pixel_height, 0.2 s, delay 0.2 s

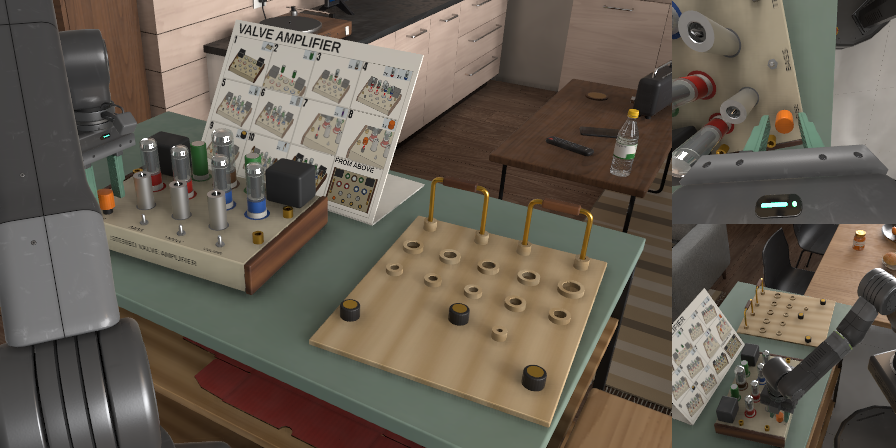R -365 523 1008, 0 100 -1, -57 0 -82, 40. Base. Camera 610, 0 49 87, 100 -1 0

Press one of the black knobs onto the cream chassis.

R104181117500497500500 B500500500
